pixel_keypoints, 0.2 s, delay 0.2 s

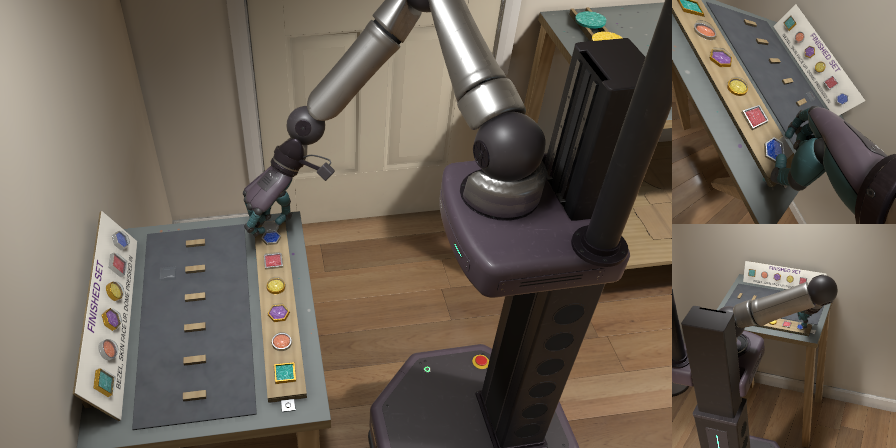R -138 11 1471, 1 72 70, -79 43 -44, 15, tips 17 25 106, 17 68 108, 7 44 67, -10 41 60, -21 40 54. Base. Camera 1917, -1 -71 -70

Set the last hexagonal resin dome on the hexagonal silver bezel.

R425454503441509504429519507t500502499i500497499m500500500r500500499l500500500 B500500500
